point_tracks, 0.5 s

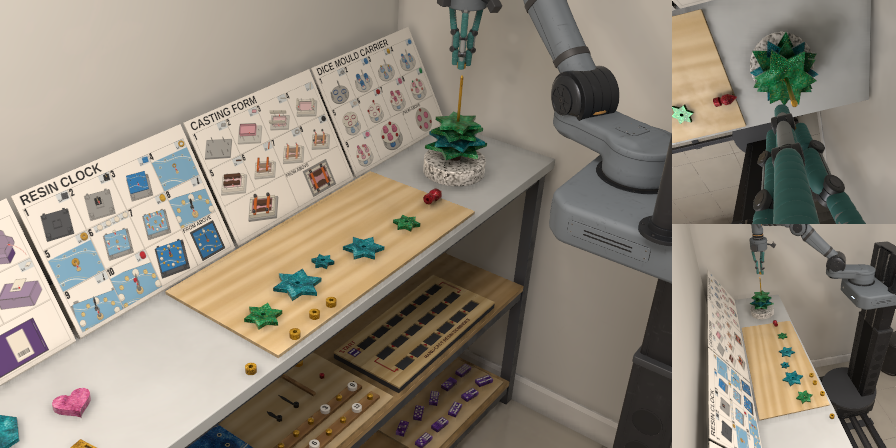R 305 -395 2115, -1 86 52, 17 -51 85, 20. Base. Camera 1075, 1 -85 -52
0: (464.8, 11.7, 2.053)
1: (460.1, 63.2, 2.098)
2: (460.9, 57.4, 2.132)
base: (0.000, 0.000, 0.000)

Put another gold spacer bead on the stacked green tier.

0: (465.9, 21.2, 2.081)
1: (461.2, 71.3, 2.129)
2: (461.8, 66.1, 2.159)
